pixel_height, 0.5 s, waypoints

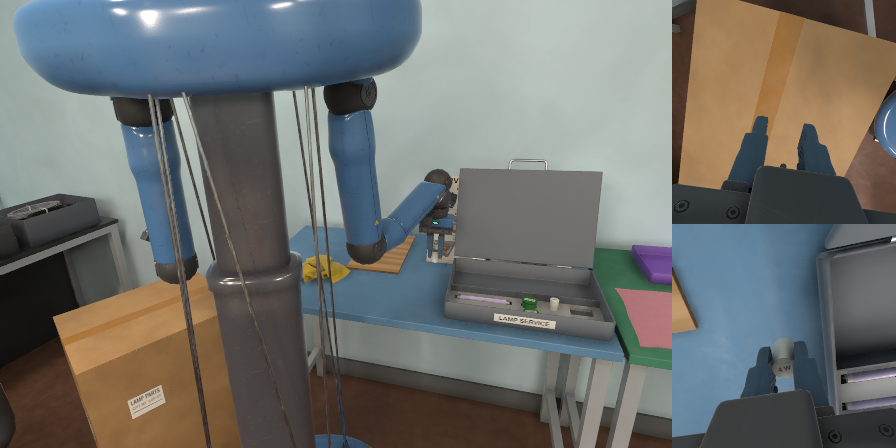R 272 550 1170, -1 100 1, 94 1 -34, 20. L -549 549 1257, -11 95 29, 69 28 -66, 31. Base. Camera 647, -2 35 94, 100 6 0

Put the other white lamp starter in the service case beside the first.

R498272095499500499497 L177253098 B500500500
